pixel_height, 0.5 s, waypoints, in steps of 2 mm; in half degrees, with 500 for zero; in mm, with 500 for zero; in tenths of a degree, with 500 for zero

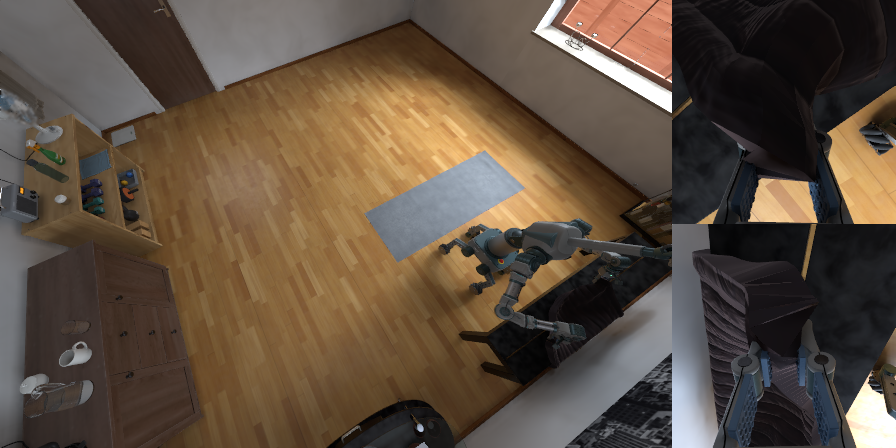R 1291 1602 -89, 15 96 -22, -61 27 75, 15. L 1780 1662 269, 5 91 -42, -97 15 20, 10. Base. Camera 2246, -3 91 41, 100 3 0

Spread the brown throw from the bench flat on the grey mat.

R563342345490509494494 L624289333484496487496 B500500500
